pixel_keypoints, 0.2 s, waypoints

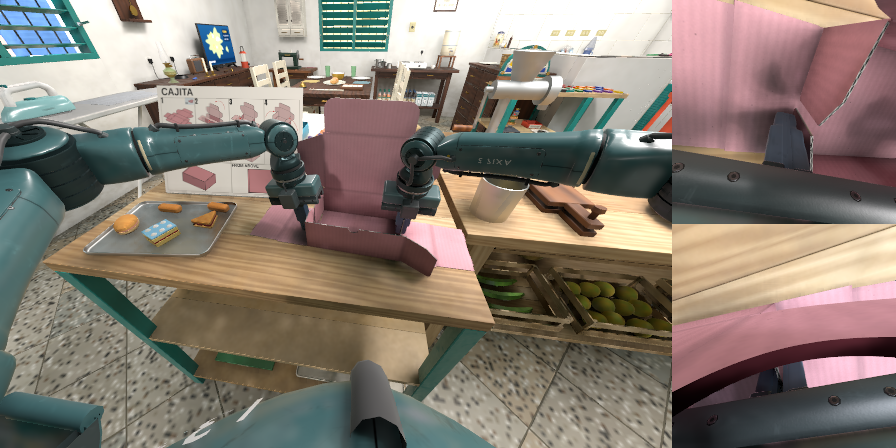R 158 8 545, 3 66 75, 98 14 -16, 2. L -72 1 545, 18 77 61, 96 1 -28, 0. Base. Camera 1190, 0 -77 -64

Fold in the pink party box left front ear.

R572456531557510526568512524 L476434504488503492481503491 B500500500
